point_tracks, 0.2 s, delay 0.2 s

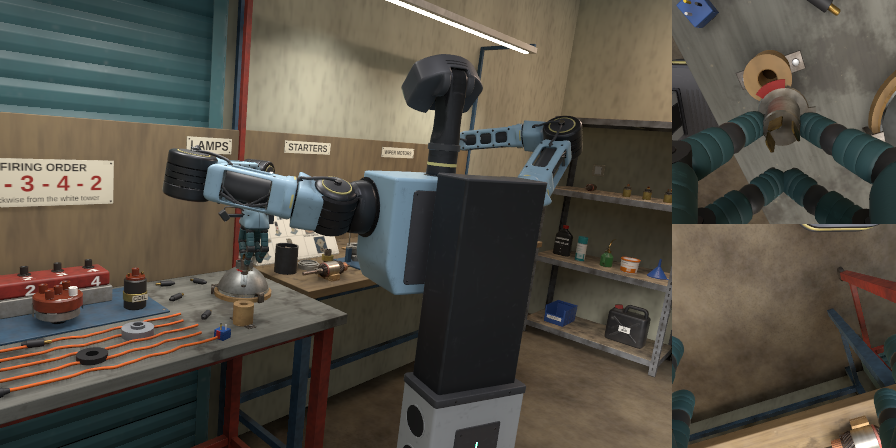R 304 -20 1494, -9 98 18, -91 -1 -42, 112, tips 19 -66 131, 19 66 131, -19 66 131, -19 -66 131. L -215 89 1294, -9 98 18, -42 -20 89, 16, tips 19 15 130, 19 -17 131, -19 -6 127, -19 6 127. Base. Camera 507, 9 -98 -18
0: (442.6, 176.1, 1.472)
1: (455.3, 216.6, 1.521)
2: (418.8, 216.2, 1.466)
3: (0.019, -0.066, 0.131)
4: (0.019, 0.066, 0.131)
5: (-0.019, 0.066, 0.131)
6: (-0.019, -0.066, 0.131)
10: (254.2, 211.7, 1.273)
11: (249.5, 255.8, 1.310)
12: (253.2, 259.4, 1.279)
13: (0.019, 0.015, 0.130)
14: (0.019, -0.017, 0.131)
15: (-0.019, -0.006, 0.127)
16: (-0.019, 0.006, 0.127)
base: (0.000, 0.000, 0.000)

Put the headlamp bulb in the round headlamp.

0: (442.4, 176.2, 1.473)
1: (455.1, 216.7, 1.523)
2: (418.6, 216.2, 1.467)
10: (251.9, 195.7, 1.353)
11: (251.2, 238.5, 1.384)
12: (247.2, 239.8, 1.365)
13: (0.019, 0.000, 0.124)
14: (0.019, 0.008, 0.120)
15: (-0.019, 0.005, 0.121)
16: (-0.019, -0.005, 0.120)
